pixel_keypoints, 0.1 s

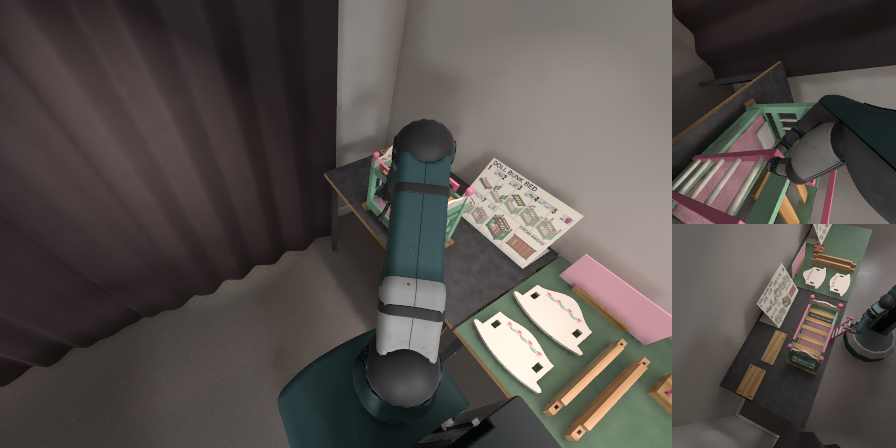R 212 -76 1042, 50 39 77, -49 -61 62, 0, tips 15 35 124, 16 54 125, 7 45 63. Base. Camera 1050, 0 -64 -77

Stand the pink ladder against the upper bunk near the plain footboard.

R547444506560467508558464502t501512496i502488496m500500501 B500500500
